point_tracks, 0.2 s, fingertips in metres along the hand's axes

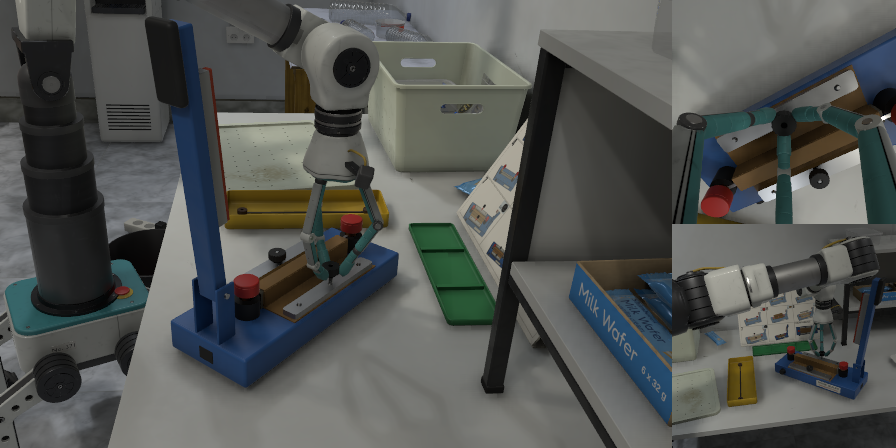R -7 61 966, -4 89 45, -100 -8 6, 20, tips 0 -16 199, 14 8 199, -15 9 199. Base. Camera 1282, 4 -89 -45
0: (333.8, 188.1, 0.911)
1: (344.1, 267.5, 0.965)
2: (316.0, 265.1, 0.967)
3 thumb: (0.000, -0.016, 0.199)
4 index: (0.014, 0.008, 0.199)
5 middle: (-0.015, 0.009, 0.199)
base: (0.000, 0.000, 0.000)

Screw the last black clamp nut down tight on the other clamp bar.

0: (333.7, 195.3, 0.916)
1: (338.9, 273.5, 0.970)
2: (321.4, 272.1, 0.971)
3 thumb: (0.000, -0.006, 0.196)
4 index: (0.000, 0.000, 0.194)
5 middle: (-0.002, 0.001, 0.195)
